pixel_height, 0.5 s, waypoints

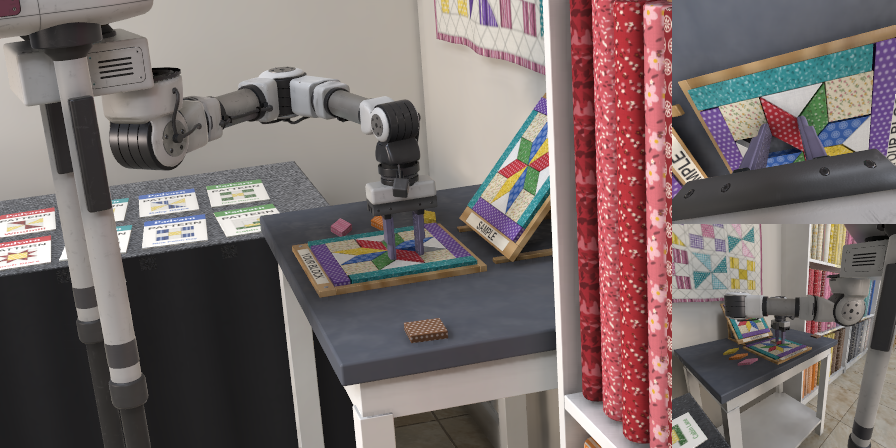R 65 588 1815, 0 100 1, -98 1 -20, 38. Base. Camera 619, -3 28 96, 100 9 0

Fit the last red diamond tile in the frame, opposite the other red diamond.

R405248031500500500515 B500500500
